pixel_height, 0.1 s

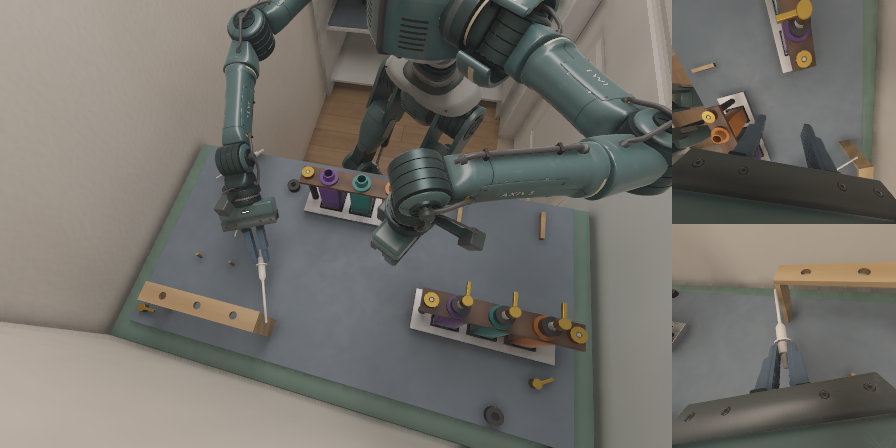R -225 666 218, 12 64 -76, -99 1 -15, 12. L 63 537 188, 0 100 0, -68 0 -74, 50. Base. Camera 783, -8 91 40, 100 9 0

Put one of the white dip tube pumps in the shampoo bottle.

R255243171505507500495 L401245245 B500500500
